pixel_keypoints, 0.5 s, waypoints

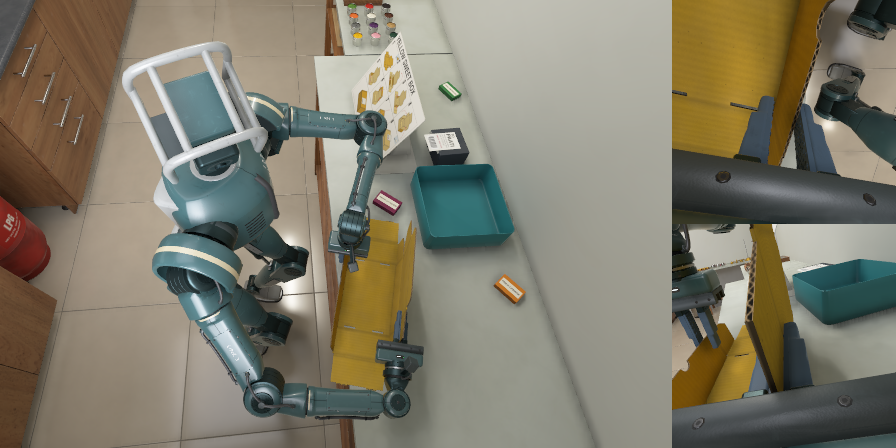R 169 237 1027, 16 -86 49, 99 14 -7, 2. L 31 104 1180, -5 50 86, -99 -16 4, 20. Base. Camera 1142, 6 -49 -87

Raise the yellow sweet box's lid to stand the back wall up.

R554707508555635509561636508 L511459544500508514513511514 B500500500
